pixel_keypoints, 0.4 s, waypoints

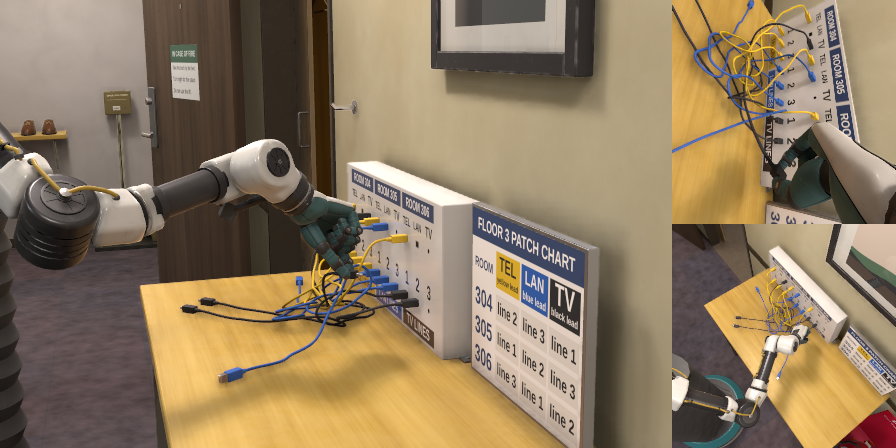R 16 72 1458, 50 87 -3, 38 -19 91, 2, tips 14 34 124, 16 58 125, 6 45 63, -10 43 56, -22 42 51. Base. Camera 496, -2 -98 -19

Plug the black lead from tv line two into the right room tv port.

R498452484542544505541540503t504526489i505473487m500500500r500500500l501500500
